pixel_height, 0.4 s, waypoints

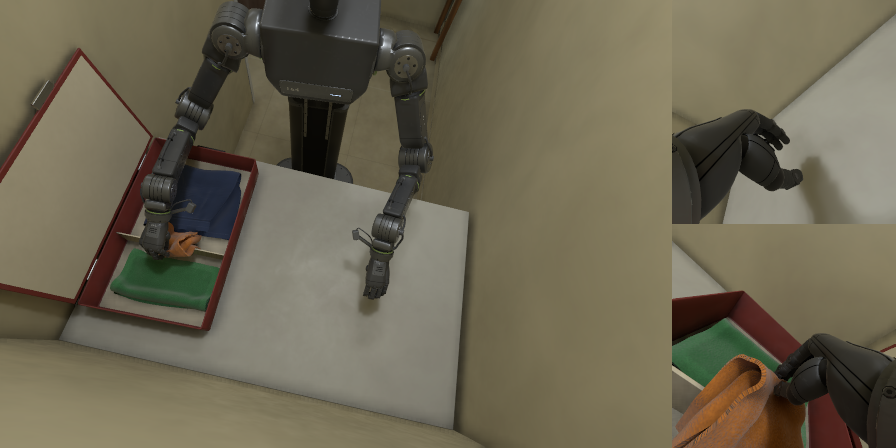R -396 983 261, -6 97 -23, -19 -24 -95, 1, tips 8 30 104, 18 42 105, 6 46 107, -11 39 103, -24 40 92. L 192 975 177, -2 98 -17, 12 17 98, 36, tips 12 -15 104, 18 -64 105, 4 -64 105, -10 -64 102, -23 -66 92. Base. Camera 1097, 9 93 35, 99 -10 0

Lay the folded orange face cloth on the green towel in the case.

R158277089514500496499t509536480i496478488m498485492r500499500l500500500 L366284122500500500499t500500500i500500500m500500500r500501500l500500500 B500500500
